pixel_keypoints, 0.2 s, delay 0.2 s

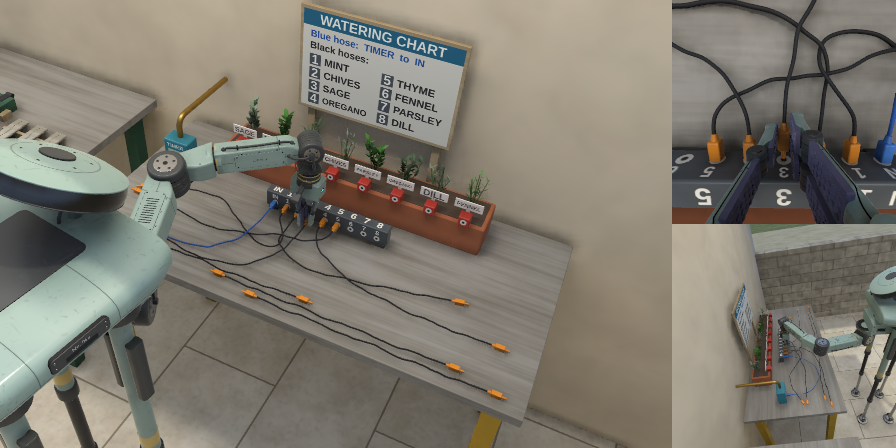R -83 -16 1889, -7 74 67, -91 -32 26, 13. Base. Camera 1320, 6 -74 -67

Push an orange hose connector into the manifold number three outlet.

R475436505475487506469483504 B500500500
